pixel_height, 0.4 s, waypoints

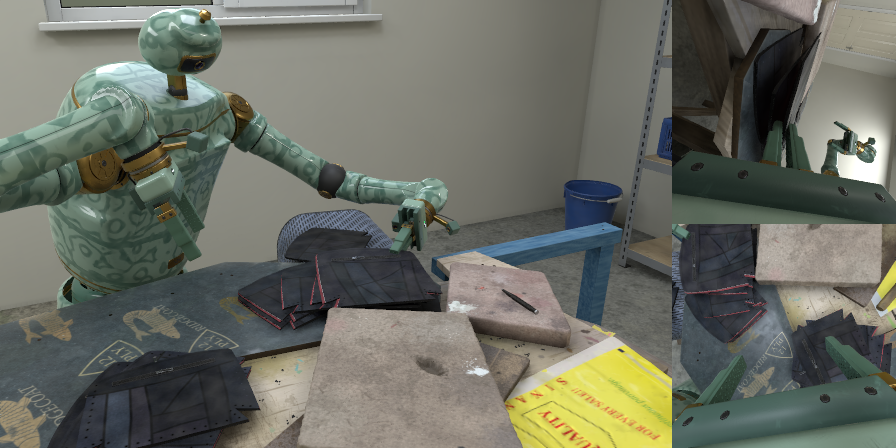R -230 332 825, 39 92 6, 18 -1 -98, 110. L 121 496 1127, -47 32 -82, -15 -95 -29, 7. Camera 547, -1 36 93, 100 2 0

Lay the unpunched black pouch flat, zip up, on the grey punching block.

R193236216 L397230099491500503493
